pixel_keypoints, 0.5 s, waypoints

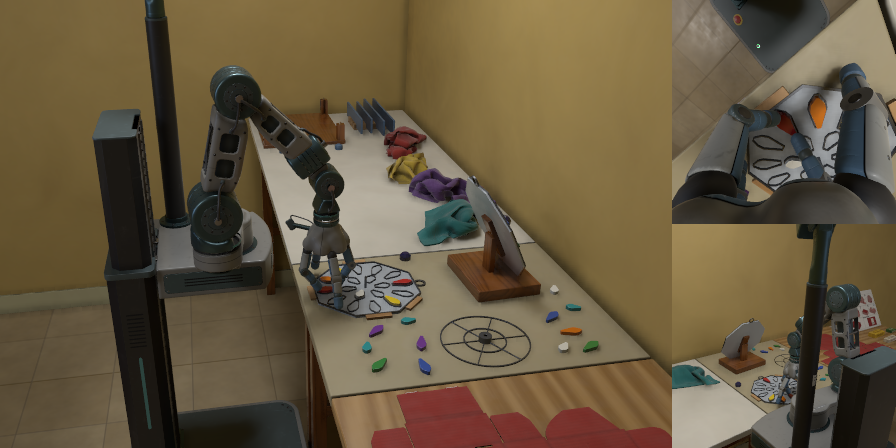R -23 141 1741, 0 91 42, 95 -12 27, 28, tips 0 -20 157, 99 0 155, 0 27 157, -98 0 155. Base. Camera 884, 0 -91 -42

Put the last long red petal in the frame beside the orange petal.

R489519500479588499501584501t500493500i522500485m500499500r477500485 B500500500
